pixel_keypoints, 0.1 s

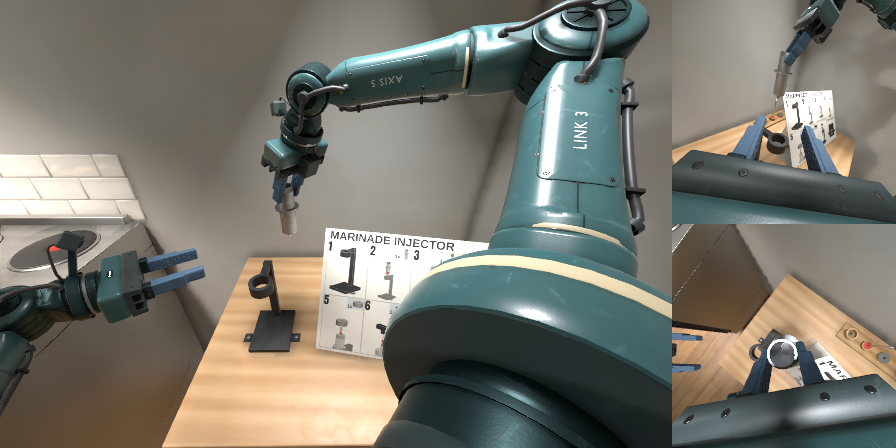R -101 -64 512, -32 63 70, 64 -41 65, 33. L -253 70 443, 80 -24 55, 60 42 -68, 50. Base. Head -49 32. Camera 1353, 0 -85 -52

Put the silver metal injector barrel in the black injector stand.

R443404459428482481435476442 L269596499361574500353543500 B500500500
